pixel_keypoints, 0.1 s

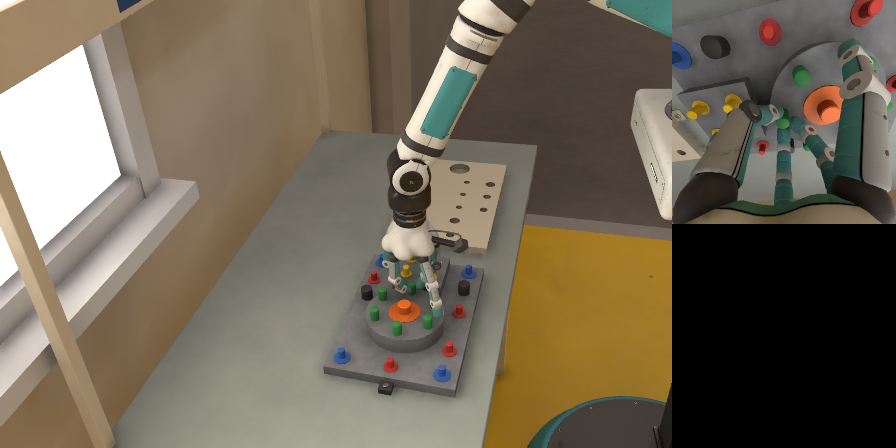R 146 115 1350, 8 82 56, -99 14 -6, 14, tips 0 -15 147, 90 -29 145, 9 11 147, -10 13 147, -89 -29 144. Base. Camera 942, -8 -82 -56

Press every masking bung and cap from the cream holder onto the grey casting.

R573500493585574493564579493t500499499i501500500m501501499r499501499l498500499 B500500500
